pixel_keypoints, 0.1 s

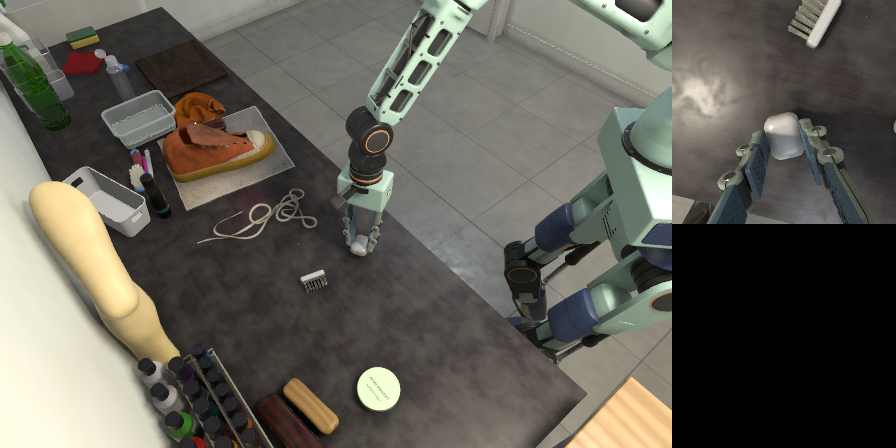R 55 32 991, -1 69 72, -91 -30 27, 35. Camera 1606, -4 -61 -79

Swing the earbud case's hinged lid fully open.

R533444521535520502514509501
